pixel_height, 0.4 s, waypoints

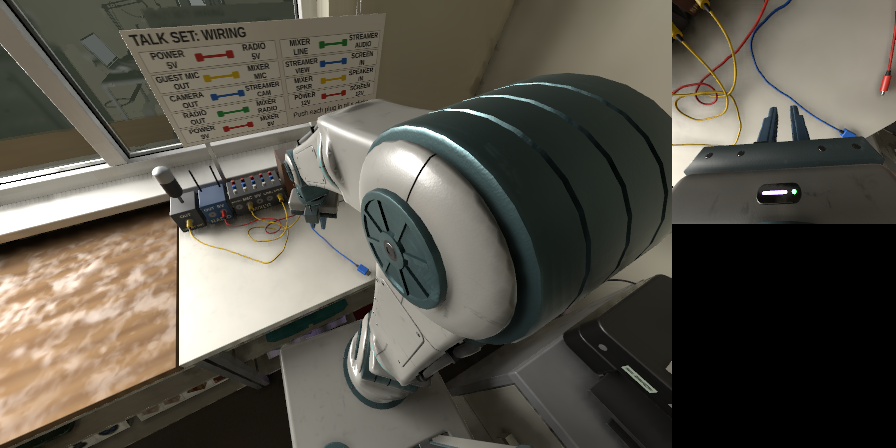R -49 464 405, 2 98 19, 99 0 -12, 17. Base. Camera 547, 0 75 66, 100 0 0

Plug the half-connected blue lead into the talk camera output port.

R328230082508555497500 B500500500
